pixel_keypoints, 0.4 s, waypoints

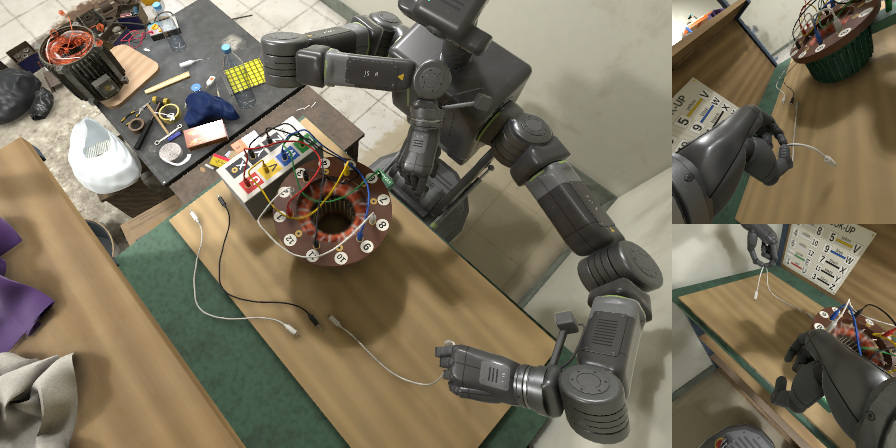R 208 -88 759, 33 49 81, -47 83 -31, 14, tips 17 26 106, 18 67 108, 7 44 74, -10 41 66, -22 39 59. L 212 249 625, -15 32 94, 95 31 4, 0, tips 18 -39 107, 19 -52 108, 7 -45 63, -10 -43 56, -22 -42 51. Base. Camera 832, -2 -37 -93

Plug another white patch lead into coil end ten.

R585387502594430503587452501t500500500i500500500m500501499r500500500l500500500 L680706308639703345624695344t503482487i504517488m500500501r500500500l500500500 B500500500
